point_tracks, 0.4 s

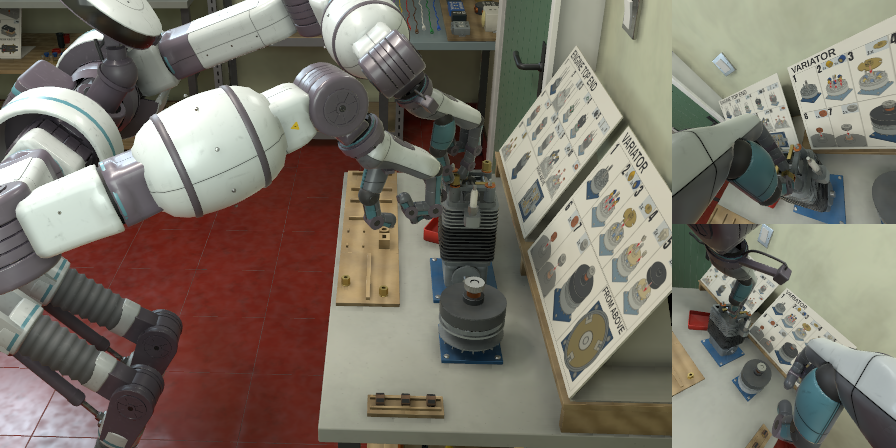R 99 3 1227, 1 87 50, 96 -16 25, 9, tips 24 37 133, 26 79 135, 9 54 93. L 211 -93 1476, 5 85 52, -85 31 -43, 1, tips 22 -44 153, 25 -74 155, 9 -56 87. Base. Camera 896, -1 -87 -49
0: (404.2, 151.0, 1.168)
1: (393.0, 226.6, 1.224)
2: (411.1, 223.5, 1.231)
3: (0.024, 0.037, 0.133)
4: (0.026, 0.079, 0.135)
5: (0.009, 0.054, 0.093)
10: (455.0, 107.7, 1.414)
11: (448.9, 172.0, 1.471)
12: (458.3, 168.6, 1.480)
13: (0.022, -0.044, 0.153)
14: (0.025, -0.074, 0.155)
15: (0.009, -0.056, 0.087)
base: (0.000, 0.000, 0.000)

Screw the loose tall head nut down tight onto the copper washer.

0: (404.3, 151.1, 1.168)
1: (392.9, 226.7, 1.224)
2: (411.2, 223.6, 1.231)
3: (0.024, 0.038, 0.133)
5: (0.009, 0.054, 0.092)
10: (454.9, 107.9, 1.414)
11: (449.1, 172.1, 1.472)
12: (458.0, 168.9, 1.480)
13: (0.017, -0.056, 0.151)
14: (0.030, -0.064, 0.152)
